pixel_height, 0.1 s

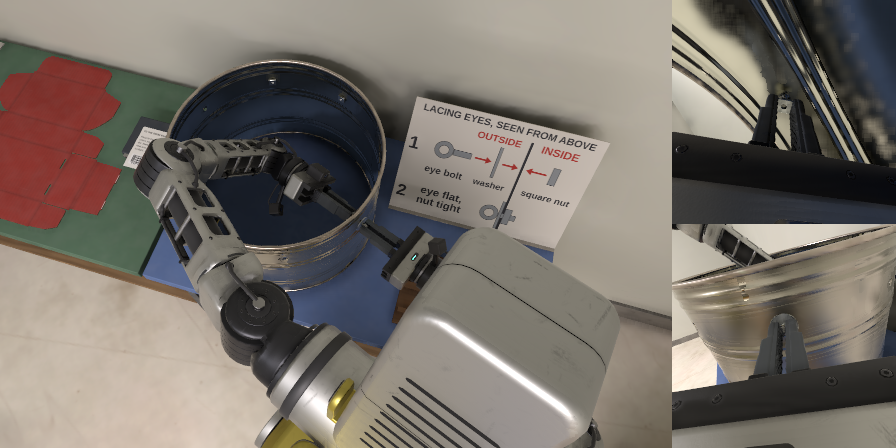R 70 913 399, -78 0 63, 63 0 78, 6. L 30 911 432, 78 0 -63, 44 71 55, 15. Base. Camera 1117, 1 91 41, 100 -1 0

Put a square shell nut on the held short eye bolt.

R365226205500500500494 L347212206500500500485 B500500500
